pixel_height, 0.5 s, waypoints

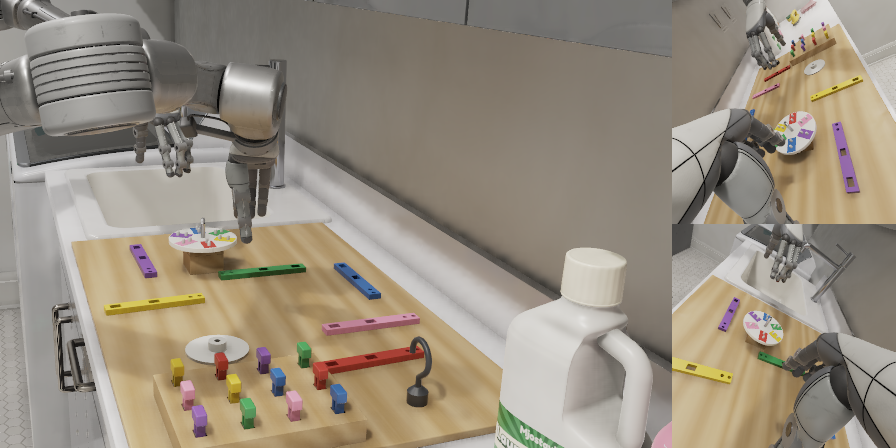R -123 369 1179, 0 100 0, -7 0 100, 104, tips 9 -10 133, 25 112 135, 7 113 135, -11 113 131. L -326 368 1525, -1 100 0, -73 0 69, 104, tips 9 10 133, 25 -112 135, 6 -113 135, -11 -113 131. Base. Camera 541, 1 30 95, 100 -4 0

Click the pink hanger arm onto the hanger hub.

R239220174500500500500t500500500i500500500r500500500 L152161174500500500500t500500500m500500500 B515503487
